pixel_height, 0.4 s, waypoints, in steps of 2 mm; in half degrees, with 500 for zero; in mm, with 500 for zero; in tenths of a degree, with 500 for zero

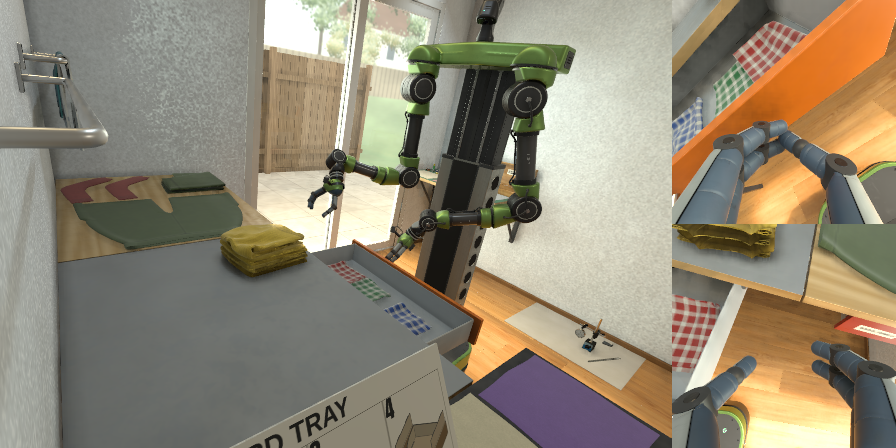R -18 485 1400, -48 80 -35, -78 -20 60, 60, tips 0 -39 146, 12 38 147, -12 38 147. L 283 628 1269, -62 64 -45, -6 54 84, 0, tips 0 3 143, 12 -5 146, -12 -5 146. Base. Camera 1382, 4 36 93, 99 -12 0

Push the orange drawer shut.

R317208449500500500501t500500500i500500500m500500500 L385262375497500503500t500501501i500500500m500500501 B500500500
